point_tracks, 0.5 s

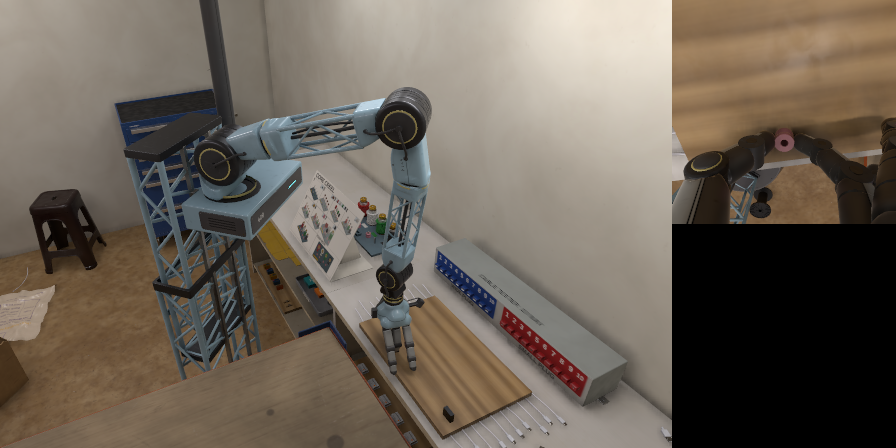R 172 371 1496, 2 84 54, 24 52 -82, 19, tips 0 -22 176, 30 114 166, 0 20 178, -30 112 167. Base. Camera 1156, -2 -85 -53
0: (391.1, 312.3, 1.431)
1: (387.4, 335.9, 1.512)
2: (391.5, 344.9, 1.480)
3: (0.000, -0.022, 0.176)
4: (0.030, 0.114, 0.166)
5: (0.000, 0.020, 0.178)
6: (-0.030, 0.112, 0.167)
base: (0.000, 0.000, 0.000)

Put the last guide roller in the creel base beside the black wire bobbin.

0: (391.4, 308.3, 1.423)
1: (388.4, 333.9, 1.497)
2: (391.0, 339.5, 1.477)
3: (0.000, -0.018, 0.175)
4: (0.030, 0.108, 0.170)
5: (0.000, 0.014, 0.176)
6: (-0.030, 0.105, 0.171)
